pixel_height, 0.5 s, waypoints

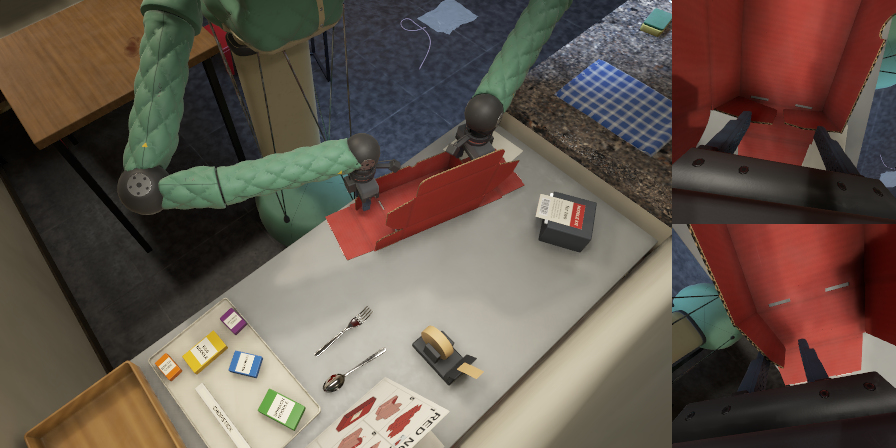R 15 1094 720, 0 100 0, 37 0 -93, 40. L 309 1064 801, 1 100 -1, -37 1 93, 88. Base. Camera 1151, -5 86 51, 100 5 0

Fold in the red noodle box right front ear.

R384205056500500500499 L467167080501500501501 B500500500
